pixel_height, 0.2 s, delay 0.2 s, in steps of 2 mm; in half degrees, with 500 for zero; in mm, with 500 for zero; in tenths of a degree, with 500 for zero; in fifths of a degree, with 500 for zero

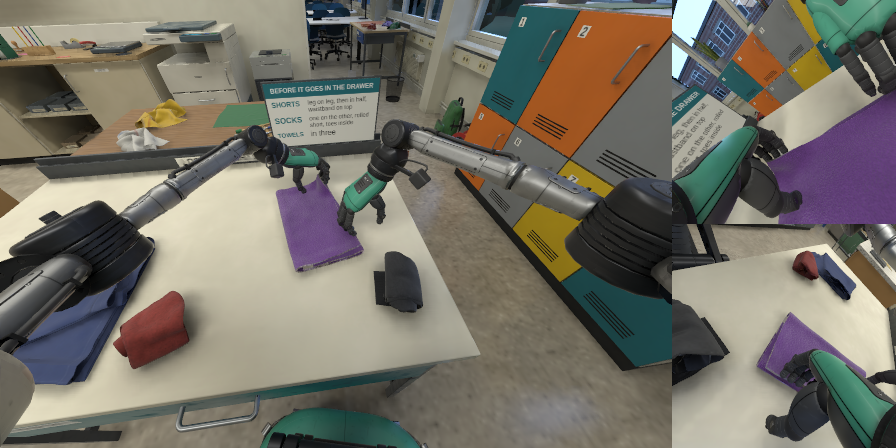R 66 409 379, 20 98 5, -94 21 -28, 56, tips 15 11 125, 21 82 125, 4 82 125, -12 83 122, -28 84 109. L -73 407 547, 13 98 17, -88 19 -44, 56, tips 15 -12 124, 21 -82 125, 4 -82 125, -12 -82 122, -28 -84 109. Base. Head 6 36. Camera 1232, -1 73 68, 100 2 0

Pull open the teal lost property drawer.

R366222416499502502499t500500500i500500500m500500500r500500500l500499500 L324182411501496503501t500501499i500500500m500500500r500500500l500500500 B500500500 E499500
